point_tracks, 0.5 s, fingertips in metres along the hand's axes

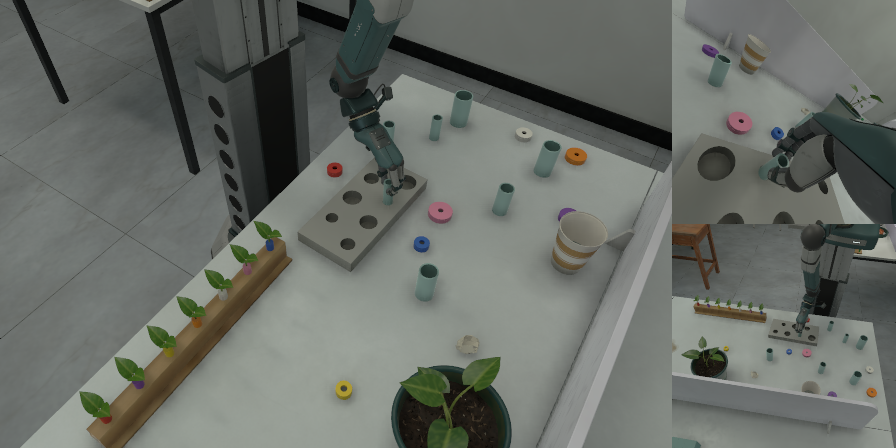R 113 -86 1199, 9 68 73, 49 61 -62, 14, tips 15 32 124, 24 60 126, 7 62 125. Base. Camera 938, 0 -65 -76
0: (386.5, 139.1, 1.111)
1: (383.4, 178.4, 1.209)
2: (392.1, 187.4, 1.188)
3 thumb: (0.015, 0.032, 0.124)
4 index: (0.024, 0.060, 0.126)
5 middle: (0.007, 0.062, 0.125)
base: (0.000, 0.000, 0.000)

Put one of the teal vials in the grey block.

0: (389.2, 148.9, 1.116)
1: (385.8, 186.8, 1.215)
2: (390.8, 192.6, 1.203)
3 thumb: (0.016, 0.042, 0.122)
4 index: (0.023, 0.054, 0.124)
5 middle: (0.006, 0.058, 0.123)
